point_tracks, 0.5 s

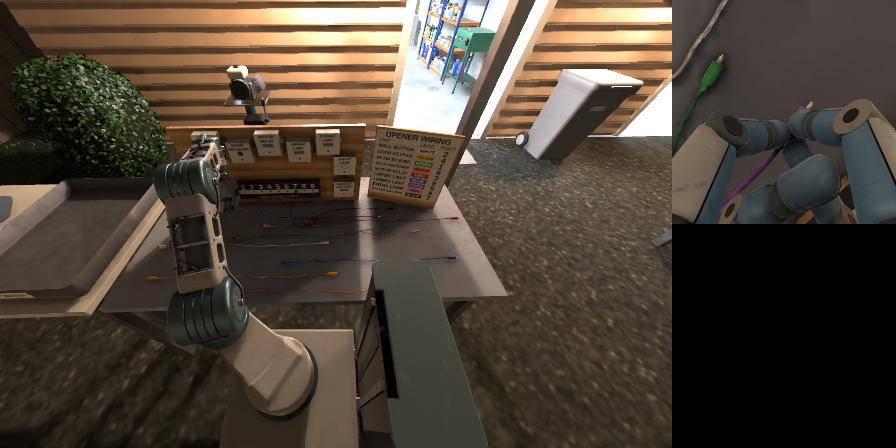R -427 -59 901, -10 66 75, 6 -74 67, 1, tips 0 -7 156, 19 0 158, 0 12 156, 24 0 99. Base. Head -90 48. Camera 726, 0 -67 -74
0: (220.5, 184.8, 0.811)
1: (227.7, 210.0, 0.894)
2: (229.7, 206.5, 0.908)
3: (0.000, -0.007, 0.156)
4: (0.019, 0.000, 0.158)
5: (0.000, 0.012, 0.156)
6: (0.024, 0.000, 0.099)
base: (0.000, 0.000, 0.000)
head: (-1.570, 0.838)

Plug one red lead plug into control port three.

0: (235.8, 179.8, 0.771)
1: (236.6, 201.8, 0.864)
2: (240.6, 198.8, 0.875)
3: (0.000, -0.003, 0.154)
4: (0.018, 0.000, 0.157)
5: (0.000, 0.006, 0.153)
6: (0.023, 0.000, 0.099)
head: (-1.569, 0.838)
